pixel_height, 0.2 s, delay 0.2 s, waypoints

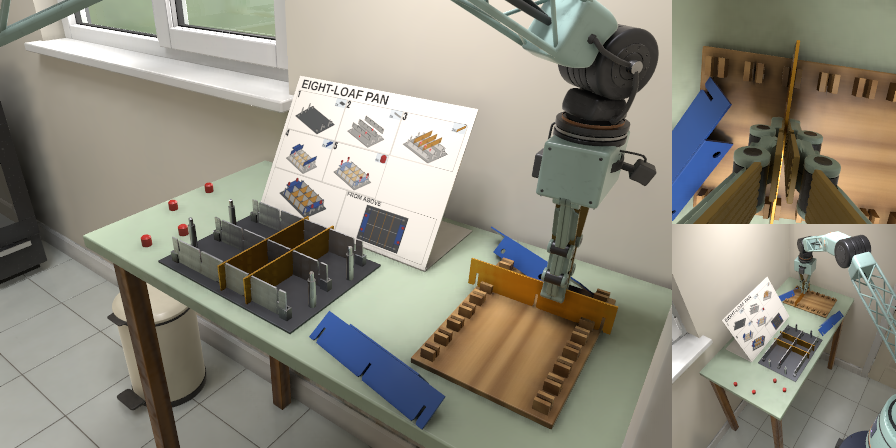R 334 480 692, 0 100 0, -60 0 -80, 2. Base. Camera 542, 0 47 88, 100 1 0

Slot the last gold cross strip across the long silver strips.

R559245130500500500498 B500500500
